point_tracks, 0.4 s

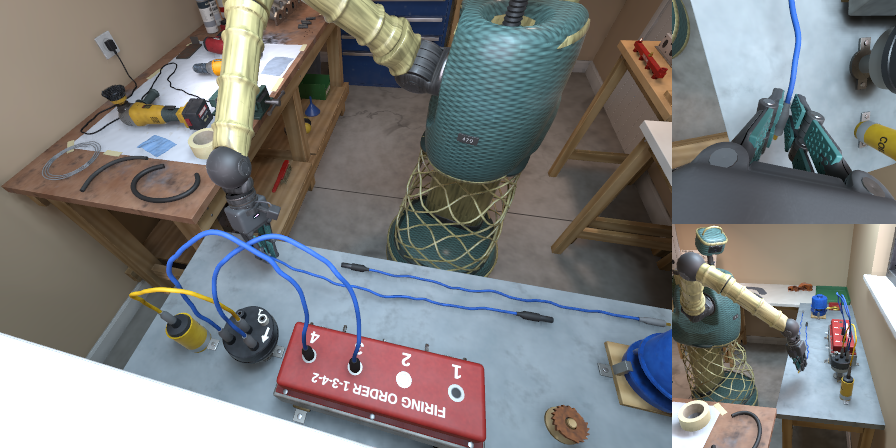R -174 69 759, 19 80 57, -61 55 -57, 13. Base. Camera 1536, -8 -61 -79
0: (247.3, 211.0, 0.690)
1: (269.3, 247.0, 0.768)
2: (259.4, 255.0, 0.750)
base: (0.000, 0.000, 0.000)

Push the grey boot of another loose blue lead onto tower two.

0: (244.5, 200.3, 0.683)
1: (263.8, 246.0, 0.733)
2: (256.2, 249.5, 0.723)
